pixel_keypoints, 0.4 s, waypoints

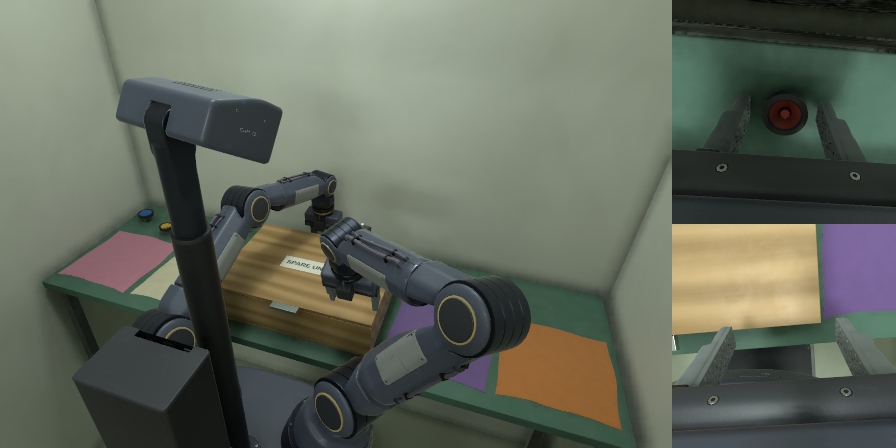R 40 168 976, 12 62 78, 94 18 -28, 88. L -35 58 1424, 3 79 61, 94 18 -28, 58. Base. Camera 846, 0 -84 -54

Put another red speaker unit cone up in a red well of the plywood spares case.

L487481500499528501479523499 B500500500
